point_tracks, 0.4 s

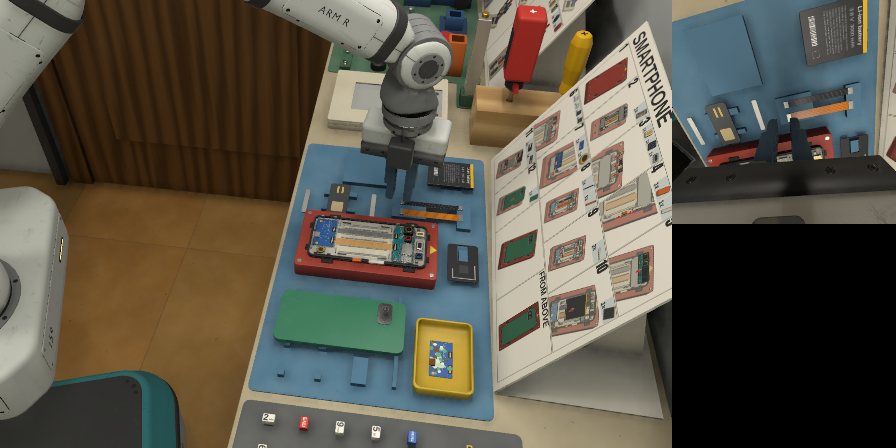R 91 -49 924, -2 69 72, 96 21 -17, 14. Base. Camera 681, 2 -69 -72
0: (406.6, 121.5, 0.837)
1: (386.9, 186.7, 0.927)
2: (410.1, 191.3, 0.921)
base: (0.000, 0.000, 0.000)

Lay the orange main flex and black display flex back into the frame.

0: (410.8, 129.9, 0.855)
1: (390.8, 194.2, 0.943)
2: (414.0, 196.6, 0.940)
